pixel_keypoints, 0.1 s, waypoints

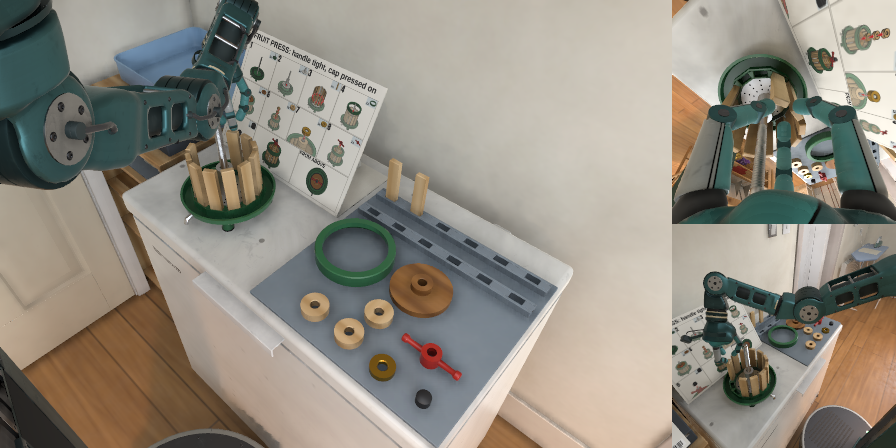R -228 -228 1084, 9 72 69, 97 9 -22, 26, tips 0 -21 152, 18 11 152, -19 11 152. Base. Camera 789, 1 -71 -71

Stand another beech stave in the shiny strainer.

R420259473420335479440342469t500499501i501500500m500500500 B500500501
